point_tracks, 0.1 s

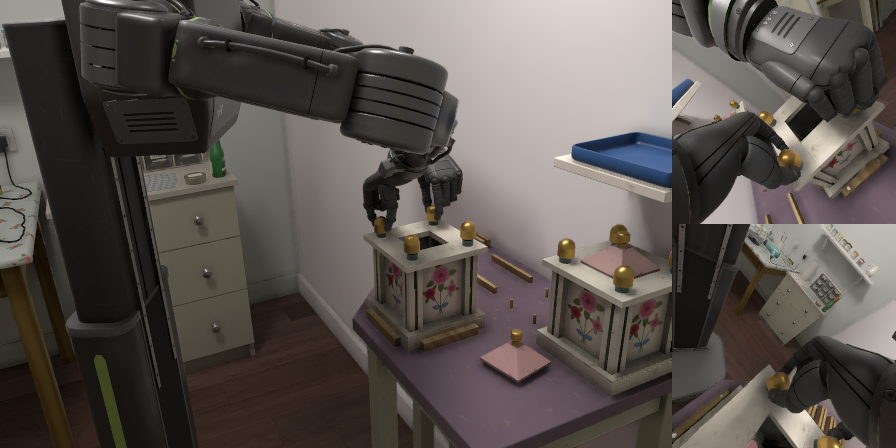R 78 -1 1003, 6 93 37, -61 -26 75, 9, tips 13 25 104, 13 55 105, 6 37 59, -8 34 53, -18 33 48. L 172 -22 1038, 6 93 37, -30 -34 89, 10, tips 13 -22 105, 13 -55 105, 5 -36 62, -8 -34 55, -18 -33 50. Base. Camera 555, -6 -93 -37
0: (378.2, 154.2, 0.959)
1: (386.2, 224.4, 0.992)
2: (375.1, 220.1, 1.014)
3: (0.013, 0.025, 0.104)
4: (0.013, 0.055, 0.105)
5: (0.006, 0.037, 0.059)
6: (-0.008, 0.034, 0.053)
7: (-0.018, 0.033, 0.048)
10: (432.5, 144.3, 0.993)
11: (428.7, 207.8, 1.051)
12: (436.4, 213.3, 1.024)
13: (0.013, -0.022, 0.105)
14: (0.013, -0.055, 0.105)
15: (0.005, -0.036, 0.062)
16: (-0.008, -0.034, 0.055)
17: (-0.018, -0.033, 0.050)
base: (0.000, 0.000, 0.000)

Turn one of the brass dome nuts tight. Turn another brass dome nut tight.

0: (378.0, 154.0, 0.958)
1: (383.6, 223.9, 0.994)
2: (377.2, 220.4, 1.011)
3: (0.016, 0.054, 0.090)
4: (0.019, 0.026, 0.091)
5: (0.006, 0.037, 0.057)
6: (-0.008, 0.034, 0.052)
7: (-0.017, 0.033, 0.046)
10: (432.4, 144.5, 0.993)
11: (429.9, 208.8, 1.047)
12: (435.0, 212.4, 1.029)
13: (0.013, -0.032, 0.102)
14: (0.014, -0.044, 0.101)
15: (0.006, -0.036, 0.059)
16: (-0.008, -0.034, 0.052)
17: (-0.017, -0.033, 0.048)
